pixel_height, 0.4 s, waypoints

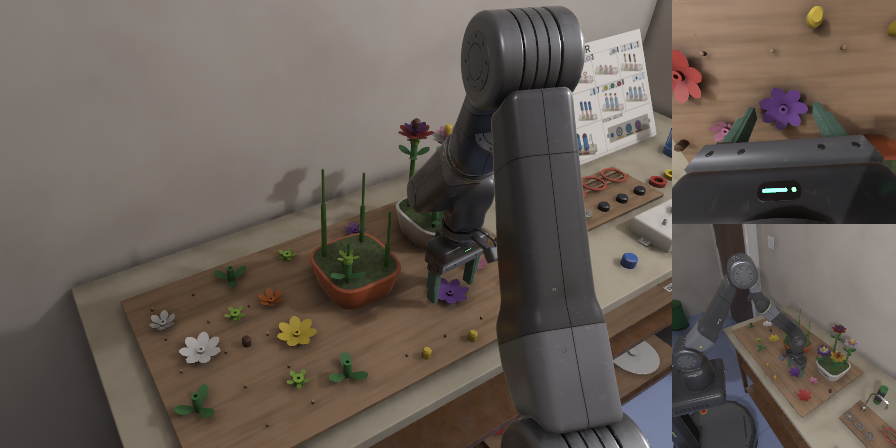R 218 753 796, 0 100 0, -83 0 -56, 81. Base. Camera 794, 0 60 80, 100 0 0

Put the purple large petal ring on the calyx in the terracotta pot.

R450287036500500500489 B500500500
